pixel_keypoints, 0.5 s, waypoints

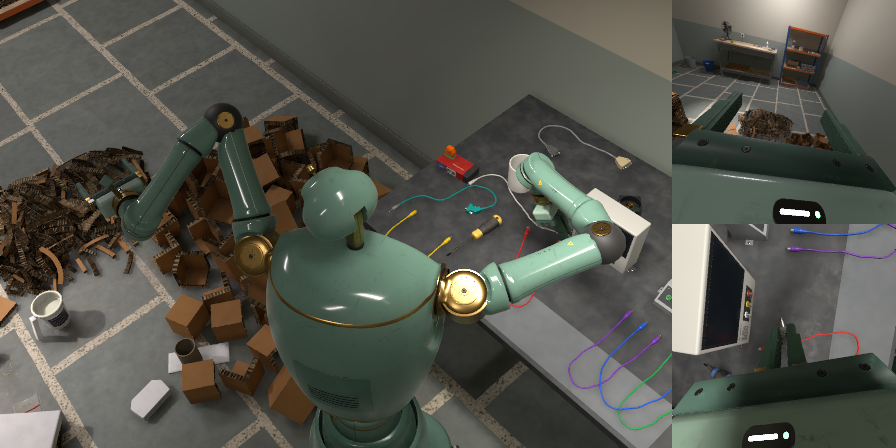R 594 21 1782, 51 72 47, -53 69 -49, 10. L -560 -116 1653, -60 -52 60, 79 -51 35, 110. Base. Camera 2421, -11 -63 -77

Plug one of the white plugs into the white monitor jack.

R719485503734516513736525514 L289464500 B500500500
